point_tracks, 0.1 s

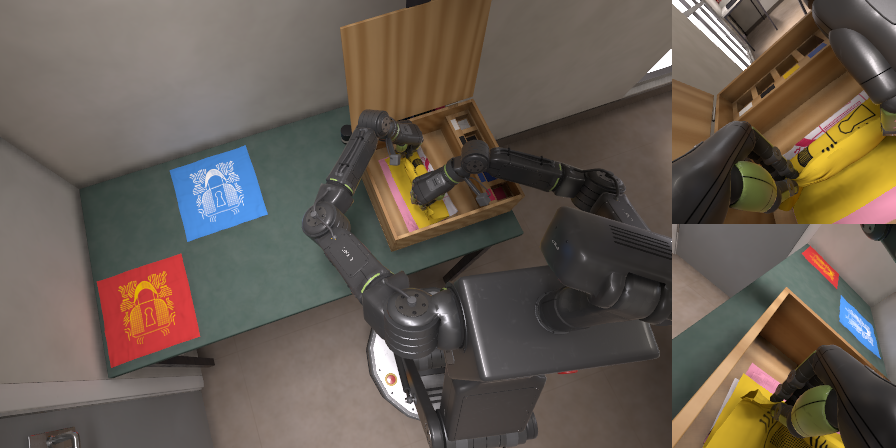R 250 -54 1201, 2 31 95, -94 34 -9, 0, tips 15 40 124, 21 50 126, 2 48 126, -12 47 122, -27 49 109. L 205 -207 1243, 3 32 95, -95 32 -8, 0, tips 16 -39 125, 22 -50 126, 6 -48 126, -12 -47 122, -28 -49 110. Base. Camera 1194, -3 -32 -95
0: (431.3, 187.6, 1.087)
1: (426.5, 202.8, 1.202)
2: (420.0, 205.2, 1.200)
3: (0.015, 0.040, 0.124)
4: (0.021, 0.050, 0.126)
5: (0.002, 0.048, 0.126)
6: (-0.012, 0.047, 0.122)
7: (-0.027, 0.049, 0.109)
10: (410.5, 130.7, 1.130)
11: (401.8, 153.5, 1.242)
12: (408.2, 151.4, 1.244)
13: (0.016, -0.039, 0.125)
14: (0.022, -0.050, 0.126)
15: (0.006, -0.048, 0.126)
16: (-0.012, -0.047, 0.122)
17: (-0.028, -0.049, 0.110)
base: (0.000, 0.000, 0.000)

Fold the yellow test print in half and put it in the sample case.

0: (432.3, 186.2, 1.078)
1: (427.3, 201.8, 1.193)
2: (420.8, 204.2, 1.191)
3: (0.020, 0.075, 0.105)
4: (0.019, 0.028, 0.115)
5: (0.005, 0.037, 0.120)
7: (-0.028, 0.049, 0.109)
10: (410.2, 130.7, 1.127)
11: (401.5, 153.5, 1.240)
12: (407.9, 151.4, 1.241)
13: (0.020, -0.076, 0.105)
14: (0.018, -0.030, 0.116)
15: (0.005, -0.037, 0.120)
16: (-0.012, -0.048, 0.122)
